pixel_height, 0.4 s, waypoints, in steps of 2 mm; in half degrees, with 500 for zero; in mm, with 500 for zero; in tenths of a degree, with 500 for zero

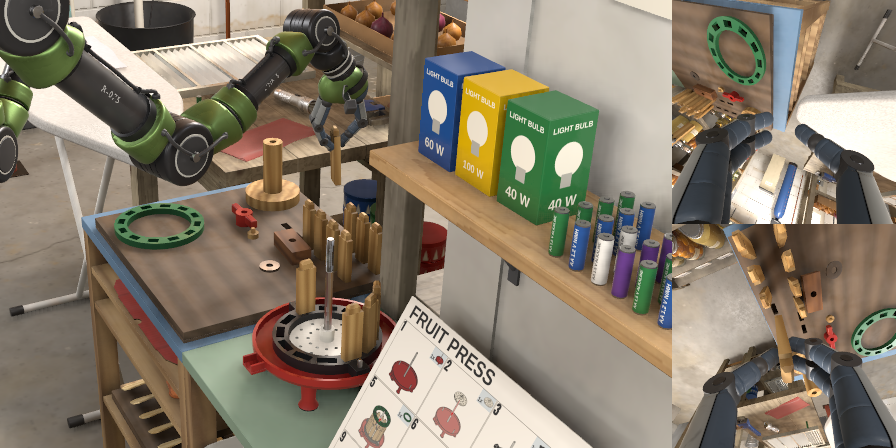R 22 731 1763, -9 98 16, -96 -4 -27, 7, tips 0 -12 144, 12 12 146, -12 12 146. L -459 740 1980, 52 85 -3, -46 31 83, 24, tips 0 21 146, 12 -20 147, -12 -20 147. Base. Camera 1773, 1 46 89, 100 -3 0

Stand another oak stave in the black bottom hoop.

R292174515499533503493t500513494i500487495m500488495 L098095517500500500501t500500500i500500500m500500500 B500500500
